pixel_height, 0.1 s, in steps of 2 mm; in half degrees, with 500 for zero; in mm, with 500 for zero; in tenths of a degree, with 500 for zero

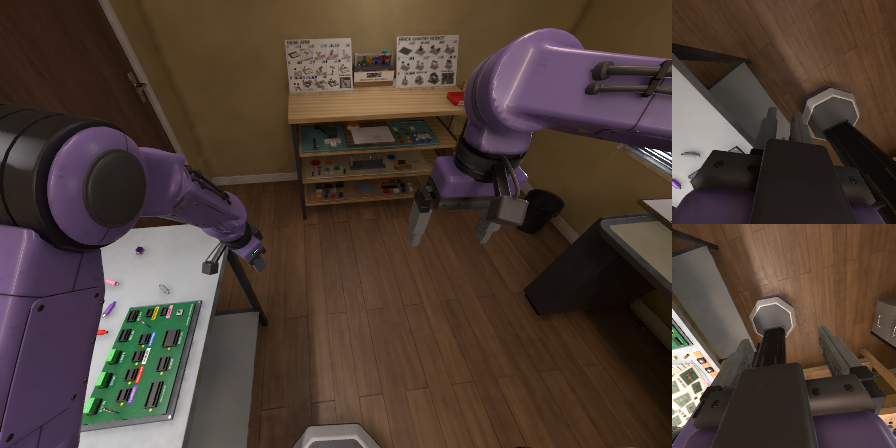R 171 303 261, 0 100 0, 100 0 5, 94. L -210 576 393, 9 99 12, 79 0 -62, 22. Base. Camera 1545, 0 73 68, 100 0 0

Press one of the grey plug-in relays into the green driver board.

R446230620500500500500 L256262483500500500500 B470500499
